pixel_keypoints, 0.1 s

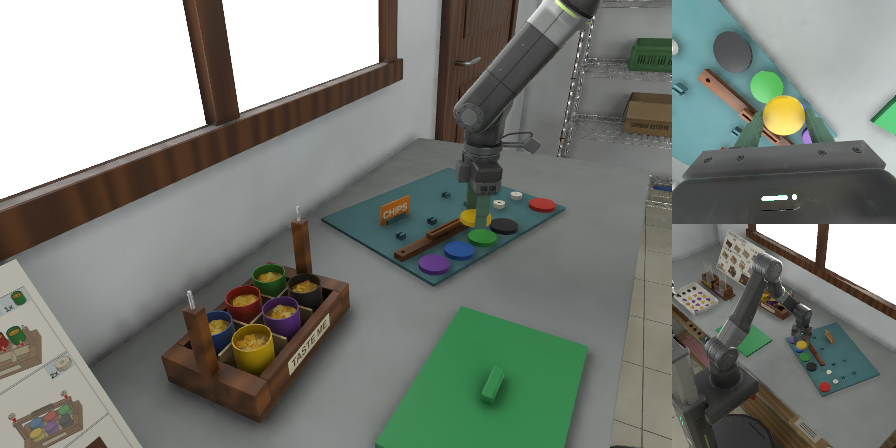R 281 -20 922, 5 87 48, 0 48 -88, 59. Base. Camera 526, -5 -88 -48

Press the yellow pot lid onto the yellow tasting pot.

R623406456614481455623506461 B500500500
